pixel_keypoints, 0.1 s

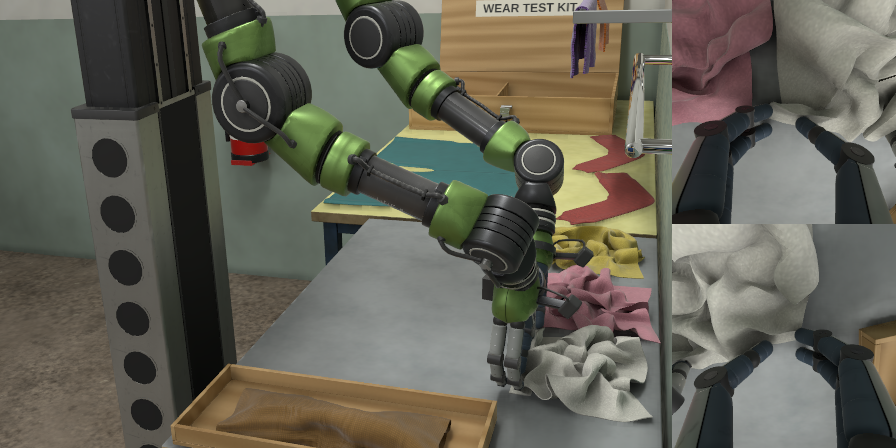R 244 200 1128, 5 94 34, -49 31 -81, 23, tips 0 -21 145, 12 20 147, -12 20 147. L 295 152 1256, 5 94 34, -29 34 -89, 24, tips 0 21 146, 12 -20 147, -12 -20 147. Base. Camera 1405, -5 -94 -34

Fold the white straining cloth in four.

R679603502682710503670734500t500500500i500500500m500500500 L693543502691661503693644500t500499500i500500500m500500500 B500500500
